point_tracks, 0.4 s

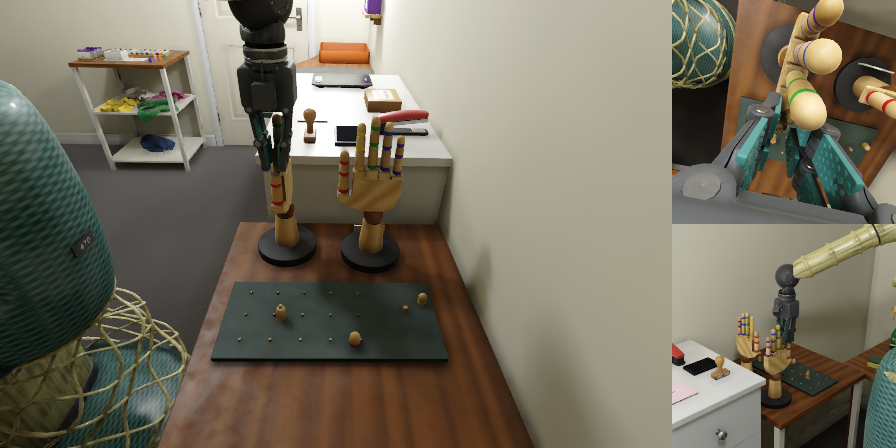R -105 -118 601, -1 81 58, 100 3 -1, 16. Base. Camera 506, 2 -81 -58
0: (267.5, 82.1, 0.531)
1: (264.0, 154.6, 0.601)
2: (284.8, 155.1, 0.601)
base: (0.000, 0.000, 0.000)

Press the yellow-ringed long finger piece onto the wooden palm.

0: (267.8, 89.6, 0.537)
1: (268.7, 160.6, 0.607)
2: (280.3, 160.8, 0.607)
